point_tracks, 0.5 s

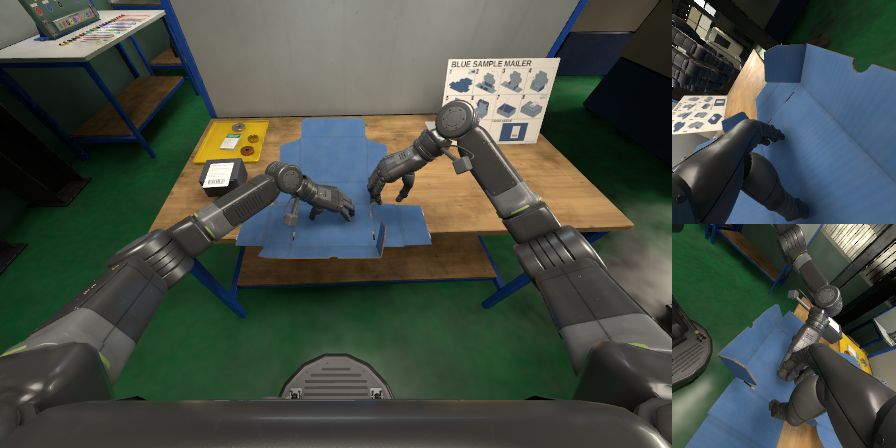R 137 -66 605, 0 61 80, -100 6 -4, 35, tips 15 21 125, 21 71 126, 4 72 125, -13 73 121, -27 74 109. L -14 -20 727, 3 40 92, -100 1 2, 96, tips 16 11 122, 21 -100 126, 4 -106 126, -13 -107 122, -28 -104 102. Base. Head 0 52. Camera 1428, 0 -61 -79
0: (398.0, 159.0, 0.510)
1: (398.7, 196.8, 0.606)
2: (377.4, 197.9, 0.604)
3: (0.015, 0.021, 0.125)
4: (0.021, 0.071, 0.126)
5: (0.004, 0.072, 0.125)
6: (-0.013, 0.073, 0.121)
7: (-0.027, 0.074, 0.109)
10: (328.3, 196.9, 0.617)
11: (311.6, 216.7, 0.728)
12: (349.1, 216.2, 0.725)
13: (0.016, 0.011, 0.122)
14: (0.021, -0.100, 0.126)
15: (0.004, -0.106, 0.126)
16: (-0.013, -0.107, 0.122)
17: (-0.028, -0.104, 0.102)
base: (0.000, 0.000, 0.000)
head: (-0.001, 0.900)

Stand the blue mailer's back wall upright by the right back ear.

0: (389.9, 142.1, 0.556)
1: (390.2, 178.0, 0.656)
2: (372.7, 179.5, 0.653)
3: (0.015, 0.024, 0.125)
4: (0.021, 0.070, 0.126)
5: (0.004, 0.070, 0.125)
6: (-0.013, 0.070, 0.121)
7: (-0.027, 0.073, 0.109)
10: (328.2, 199.7, 0.625)
11: (312.7, 218.8, 0.735)
12: (345.9, 218.7, 0.735)
13: (0.018, 0.007, 0.123)
14: (0.021, -0.091, 0.128)
